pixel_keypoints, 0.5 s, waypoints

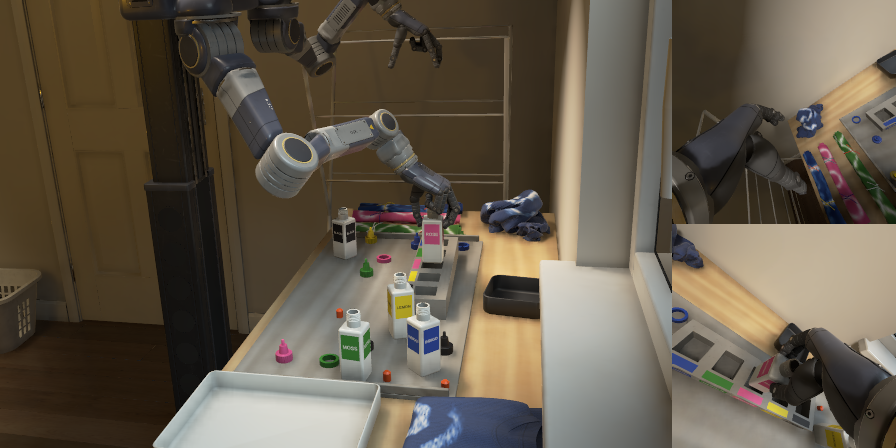R 213 -6 1624, 5 95 31, 97 2 -23, 39, tips 15 18 124, 24 72 125, 7 72 125, -10 42 56, -22 42 51. L 203 -416 1924, 5 95 32, -97 -2 22, 96, tips 15 12 123, 23 -106 124, 6 -106 125, -10 -40 66, -21 -39 60. Base. Camera 674, -5 -95 -32

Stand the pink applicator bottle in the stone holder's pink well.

R595429503585507502605509504t501518497i499491498m499492498r500500500l501499500 L576188500555261500599259500t500500500i500500500m500500500r500500500l501500500 B500500500
